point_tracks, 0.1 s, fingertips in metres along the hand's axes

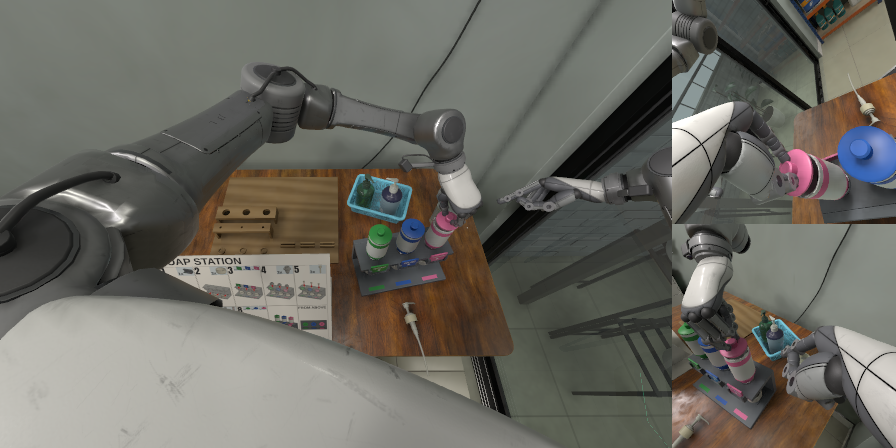R 453 -15 650, -48 70 53, -43 -71 56, 0, tips 27 85 103, 30 114 134, 5 43 70, -11 40 63. L 286 -17 680, 19 40 90, -48 -76 44, 6, tips 16 -35 134, 17 -65 135, 7 -48 67, -11 -47 60. Base. Head 22 58. Camera 846, 0 -53 -85
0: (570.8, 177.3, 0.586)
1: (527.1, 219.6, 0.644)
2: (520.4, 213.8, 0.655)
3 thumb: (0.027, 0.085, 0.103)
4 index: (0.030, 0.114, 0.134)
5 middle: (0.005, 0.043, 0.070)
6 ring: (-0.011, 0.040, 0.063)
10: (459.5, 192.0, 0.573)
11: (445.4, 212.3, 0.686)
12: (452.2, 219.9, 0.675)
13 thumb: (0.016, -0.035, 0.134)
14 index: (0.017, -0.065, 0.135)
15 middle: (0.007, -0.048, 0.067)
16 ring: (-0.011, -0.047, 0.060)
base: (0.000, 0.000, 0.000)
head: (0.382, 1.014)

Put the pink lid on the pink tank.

0: (569.6, 176.7, 0.586)
1: (526.1, 219.2, 0.644)
2: (519.4, 213.3, 0.655)
3 thumb: (0.027, 0.086, 0.102)
4 index: (0.031, 0.118, 0.132)
5 middle: (0.006, 0.043, 0.070)
6 ring: (-0.011, 0.040, 0.064)
10: (458.2, 191.7, 0.573)
11: (445.0, 212.9, 0.685)
12: (450.3, 218.8, 0.676)
13 thumb: (0.018, -0.045, 0.131)
14 index: (0.018, -0.056, 0.132)
